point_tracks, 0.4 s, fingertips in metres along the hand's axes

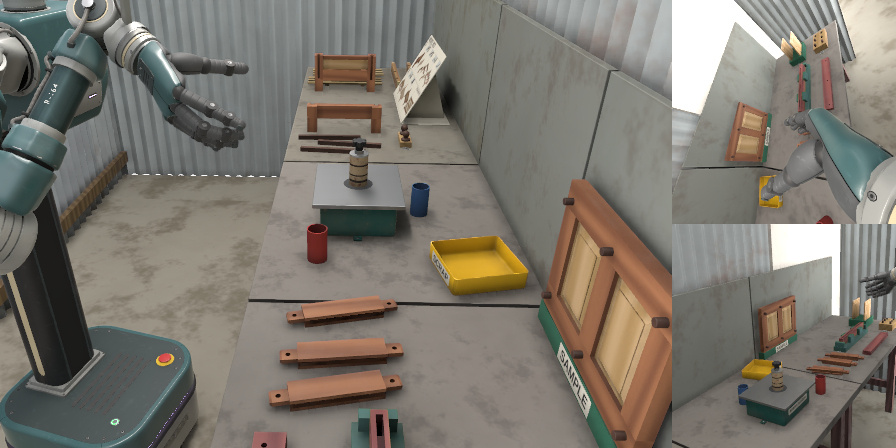R -134 -174 769, 94 15 29, 5 81 -58, 96, tips 15 -12 123, 21 106 124, 4 106 125, -13 107 122, -28 104 102. Base. Camera 634, 1 -87 -48
0: (145.0, 75.2, 0.734)
1: (239.1, 67.7, 0.803)
2: (234.4, 126.0, 0.736)
3 thumb: (0.015, -0.012, 0.123)
4 index: (0.021, 0.106, 0.124)
5 middle: (0.004, 0.106, 0.125)
6 ring: (-0.013, 0.107, 0.122)
7 little: (-0.028, 0.104, 0.102)
base: (0.000, 0.000, 0.000)

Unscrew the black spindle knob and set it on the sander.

0: (144.9, 75.1, 0.734)
1: (239.0, 67.6, 0.803)
2: (234.2, 125.9, 0.736)
base: (0.023, 0.121, 0.000)
